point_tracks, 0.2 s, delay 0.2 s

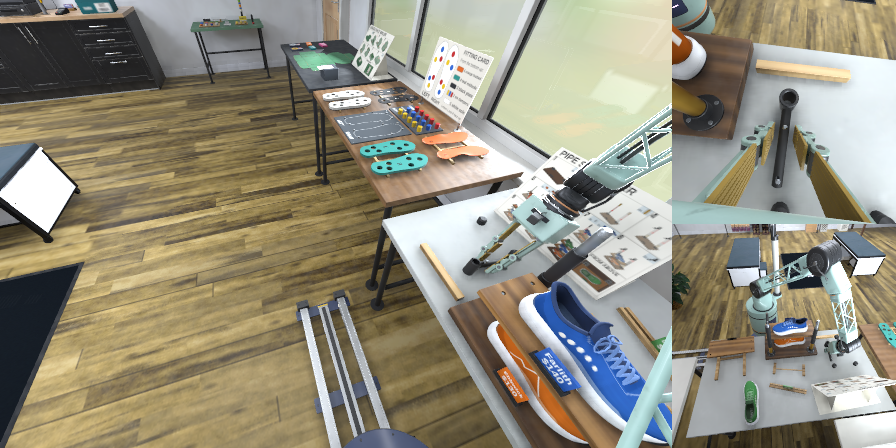R 508 126 827, -42 69 59, -27 -71 65, 38. Base. Head 37 48. Camera 731, 0 -67 -74
0: (518.6, 237.1, 0.756)
1: (493.8, 268.1, 0.808)
2: (482.1, 253.9, 0.846)
base: (0.000, 0.000, 0.000)
head: (0.651, 0.836)

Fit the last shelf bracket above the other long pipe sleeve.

0: (518.6, 237.1, 0.756)
1: (489.8, 263.3, 0.821)
2: (485.8, 258.4, 0.834)
head: (0.649, 0.837)
